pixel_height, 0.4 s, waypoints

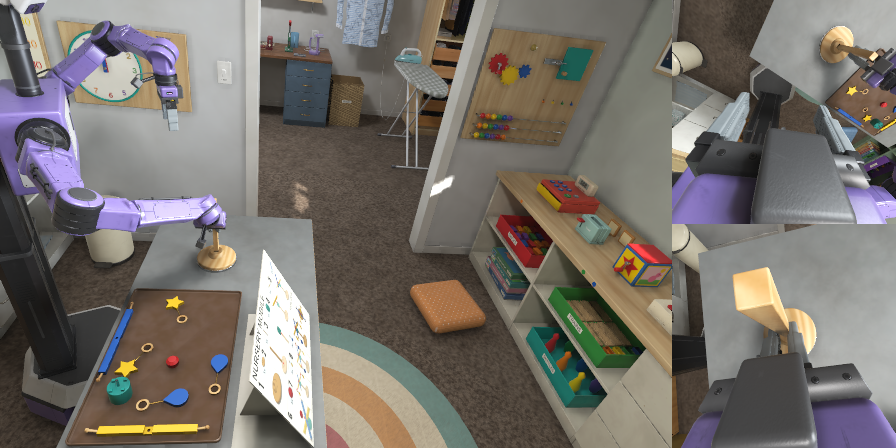R -316 837 1142, -6 77 64, 100 0 9, 15. L -487 540 1306, 0 100 0, 47 0 -88, 94. Base. Camera 992, 7 56 83, 99 -12 0

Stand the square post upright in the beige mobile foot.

R213229147500500500485 L169120453500500500500 B500500500
